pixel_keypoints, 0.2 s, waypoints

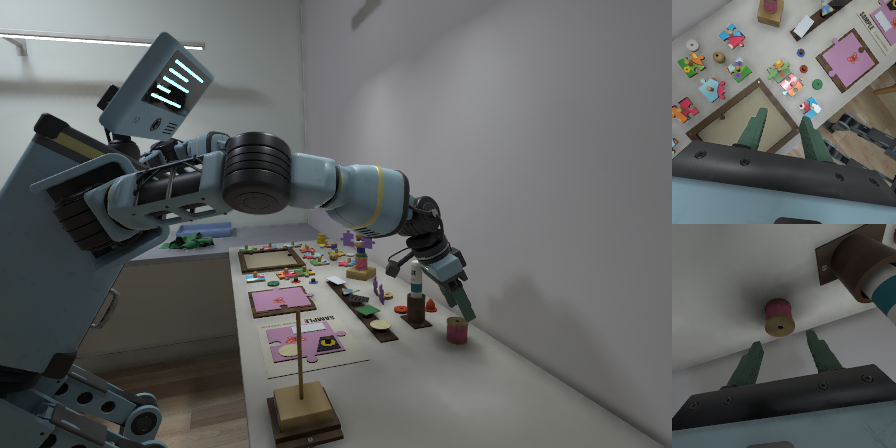R 247 165 734, 47 86 20, -13 -16 98, 61. L -243 -66 1225, 40 91 -9, -55 16 -82, 46. Base. Camera 359, -2 -99 -17

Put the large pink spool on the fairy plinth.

R595556502629643507612621498 L413421500
